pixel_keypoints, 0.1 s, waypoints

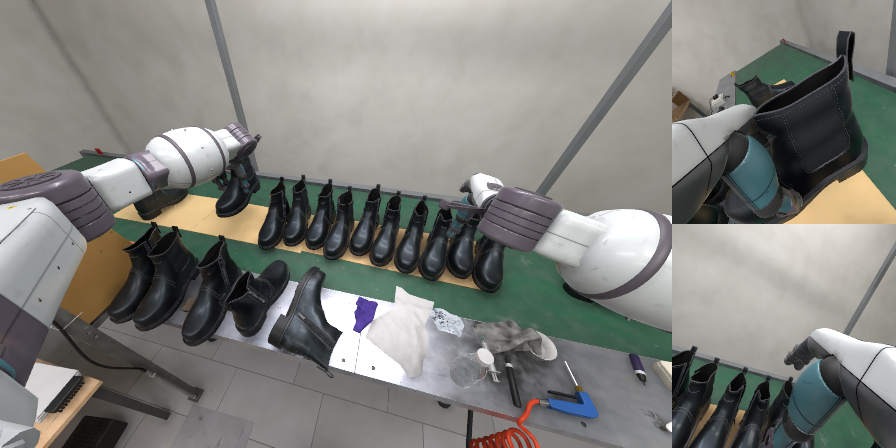R 331 -38 597, 6 35 94, 46 -84 28, 119, tips 22 -14 152, 30 128 154, 6 130 154. L -407 -147 915, 4 69 72, 96 17 -21, 64, tips 22 -16 153, 29 -98 155, 5 -101 155. Base. Head 8 42. Camera 694, 0 -74 -67

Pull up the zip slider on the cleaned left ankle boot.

R648444497614510498630446498t500500500i500502500m500500500 L399434555415470553401466549t502464493i500522497m501512497 B499500500 E500500
